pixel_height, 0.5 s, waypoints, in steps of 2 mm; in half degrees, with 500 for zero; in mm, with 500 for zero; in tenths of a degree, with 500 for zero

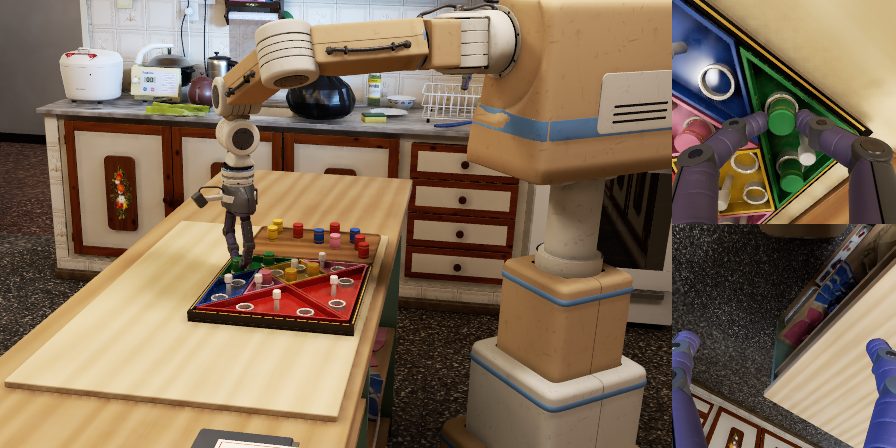R 363 258 1865, 0 100 0, -89 0 -46, 126, tips 0 -74 146, 0 74 147. L -169 537 1422, 0 100 0, -51 0 86, 17, tips 0 15 146, 0 -18 147. Base. Camera 1430, 1 31 95, 100 -3 0

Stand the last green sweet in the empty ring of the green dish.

R490082586500500500500 L238258446501501500507t500505500i500496500 B500500500
